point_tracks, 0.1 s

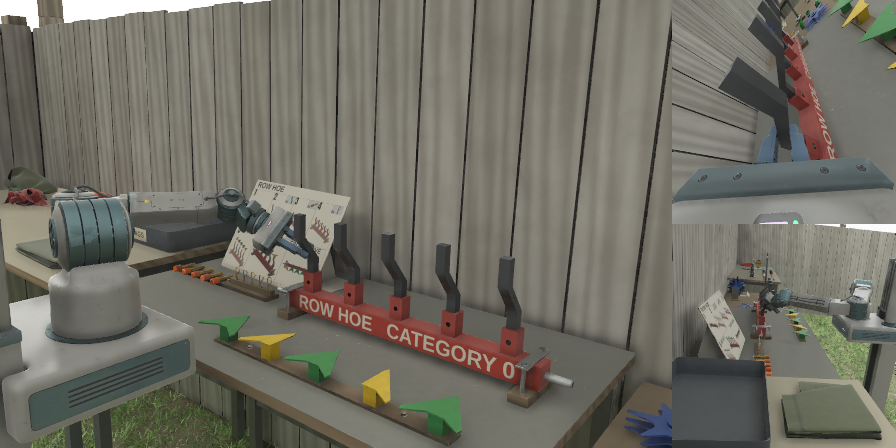R -72 63 1437, 86 49 -17, -51 74 -43, 15. Base. Camera 552, 2 -98 -22
0: (263.9, 224.7, 1.458)
1: (309.1, 243.4, 1.445)
2: (301.4, 254.5, 1.430)
base: (0.000, 0.000, 0.000)

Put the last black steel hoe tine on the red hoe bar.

0: (263.8, 224.8, 1.458)
1: (311.2, 240.3, 1.449)
2: (299.1, 257.7, 1.425)
